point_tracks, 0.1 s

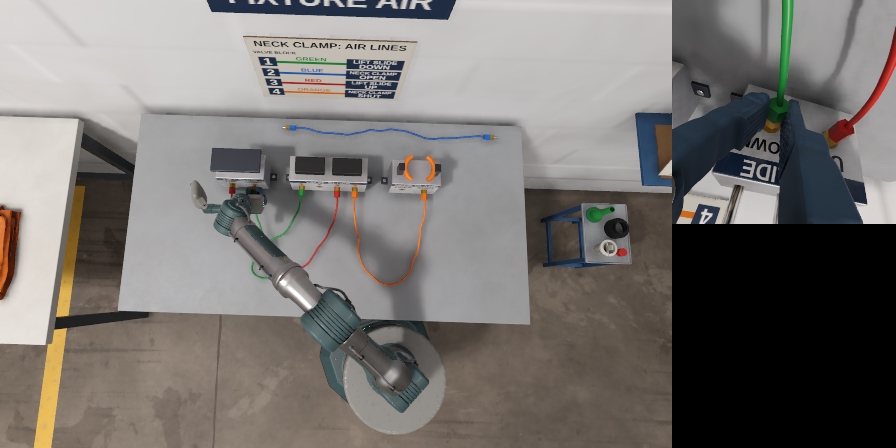R -268 -101 1288, 1 -35 94, -100 -2 0, 15. Base. Camera 1310, 0 -17 -99
0: (241.7, 202.5, 1.175)
1: (255.7, 191.3, 1.288)
2: (244.7, 191.1, 1.288)
base: (0.000, 0.000, 0.000)

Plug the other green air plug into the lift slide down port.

0: (241.9, 201.6, 1.175)
1: (253.5, 190.4, 1.288)
2: (247.2, 190.2, 1.288)
